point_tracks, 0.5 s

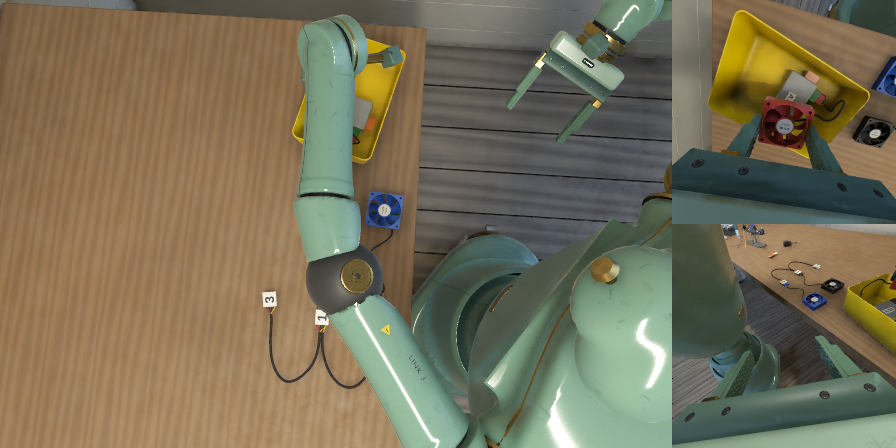R 317 -166 925, -50 72 48, -83 -56 -3, 85. L -5 -215 957, 0 2 100, -4 100 -2, 59. Camera 1041, -1 -8 -100
0: (591.7, 51.6, 0.868)
1: (564.8, 136.3, 0.926)
2: (509.7, 98.3, 0.924)
10: (331.6, 69.1, 0.837)
11: (330.9, 114.3, 0.956)
12: (333.1, 65.9, 0.958)

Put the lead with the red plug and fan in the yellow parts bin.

0: (591.6, 51.6, 0.868)
1: (564.7, 136.4, 0.926)
2: (509.6, 98.3, 0.924)
10: (332.8, 69.0, 0.840)
11: (331.1, 110.6, 0.959)
12: (333.9, 68.3, 0.960)
